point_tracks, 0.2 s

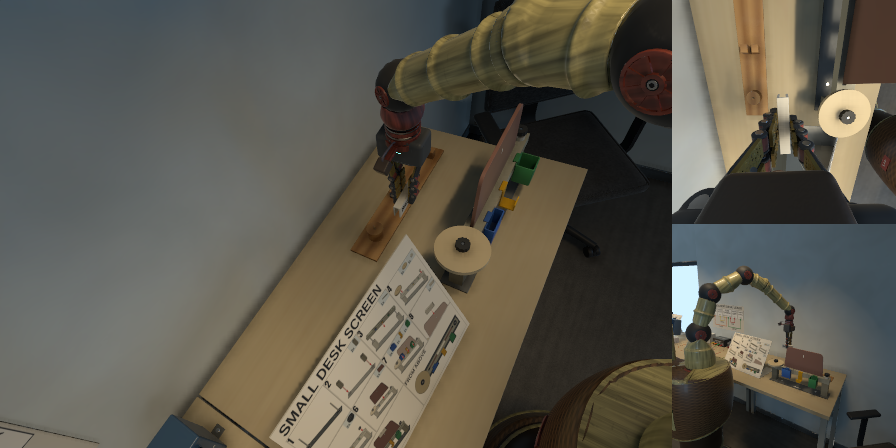R 151 -65 881, 17 57 81, 86 32 -40, 15. Base. Camera 929, -18 -57 -80
0: (403.1, 153.5, 0.784)
1: (397.3, 190.4, 0.888)
2: (412.4, 195.1, 0.874)
base: (0.000, 0.000, 0.000)

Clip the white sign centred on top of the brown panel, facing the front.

0: (430.0, 126.9, 0.762)
1: (423.3, 168.5, 0.864)
2: (435.5, 171.9, 0.853)
